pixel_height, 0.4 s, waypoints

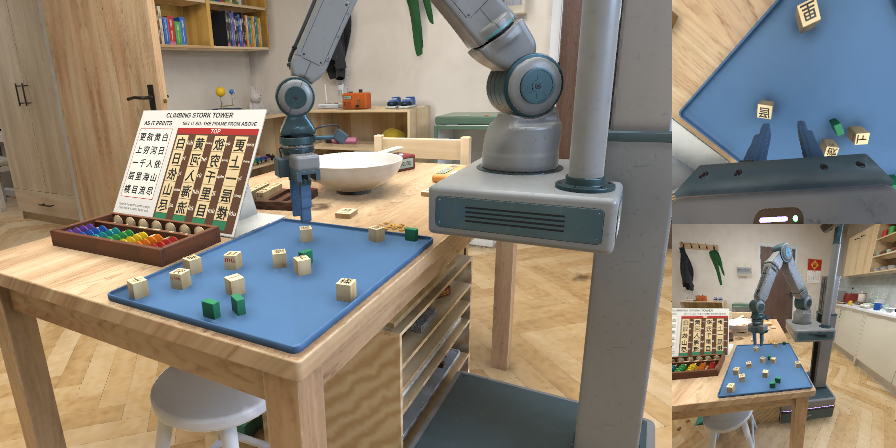R -80 259 972, -1 100 0, 39 0 -92, 38. Base. Camera 334, -1 28 96, 100 5 0

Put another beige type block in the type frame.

R277236060500524500500 B500500500
